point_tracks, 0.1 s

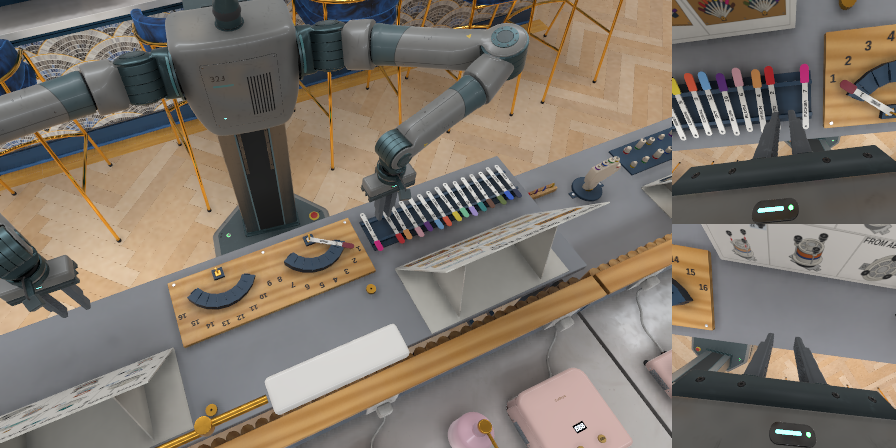R -588 187 1006, -1 54 84, -92 34 -22, 38. L 129 -30 1225, -1 53 85, -90 37 -24, 17. Base. Camera 1067, 1 -53 -85
0: (44.4, 283.5, 0.905)
1: (86.6, 301.2, 1.012)
2: (59.8, 310.9, 1.000)
10: (386.9, 185.5, 1.123)
11: (376.1, 214.4, 1.220)
12: (387.9, 209.5, 1.229)
base: (0.000, 0.000, 0.000)

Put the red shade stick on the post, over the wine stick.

0: (44.3, 283.7, 0.905)
1: (86.5, 301.4, 1.012)
2: (59.7, 311.0, 1.000)
10: (392.0, 186.6, 1.136)
11: (381.2, 214.8, 1.234)
12: (392.9, 210.1, 1.242)
